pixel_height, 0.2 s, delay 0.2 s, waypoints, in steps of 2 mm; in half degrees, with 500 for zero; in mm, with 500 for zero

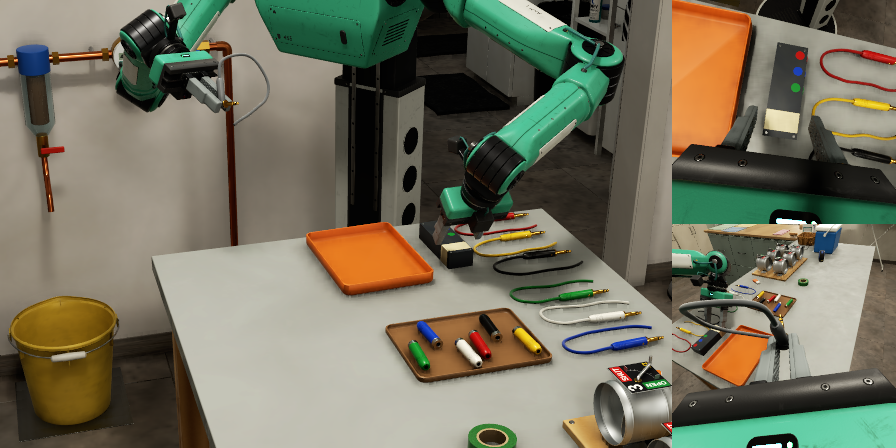R -189 582 1756, 65 36 -67, -67 -13 -73, 12. L 212 806 1733, -18 82 54, 95 1 32, 63. Camera 1752, 0 41 91, 100 0 0

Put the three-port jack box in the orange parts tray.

R218103585499500501488 L456235470501499500494
